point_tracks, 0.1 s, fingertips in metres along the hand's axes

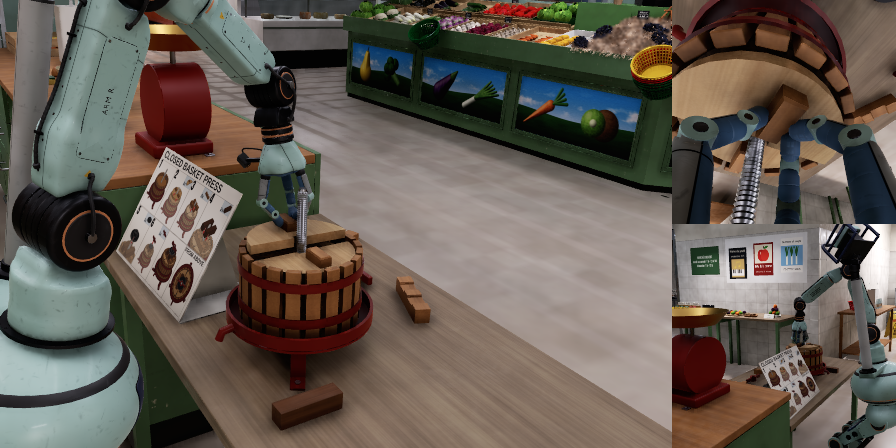R -90 -14 1257, 12 95 28, 84 -25 48, 15, tips 0 -23 146, 6 10 141, -6 10 142. Base. Camera 701, 4 -93 -37
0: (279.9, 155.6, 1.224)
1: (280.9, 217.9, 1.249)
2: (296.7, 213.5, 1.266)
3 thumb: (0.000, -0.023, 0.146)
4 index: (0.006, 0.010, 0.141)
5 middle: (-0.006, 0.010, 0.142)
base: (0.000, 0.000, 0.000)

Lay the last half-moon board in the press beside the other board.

0: (279.7, 159.1, 1.227)
1: (284.2, 220.3, 1.255)
2: (293.4, 217.7, 1.265)
3 thumb: (0.000, 0.002, 0.134)
4 index: (-0.005, -0.006, 0.129)
5 middle: (0.005, -0.007, 0.129)
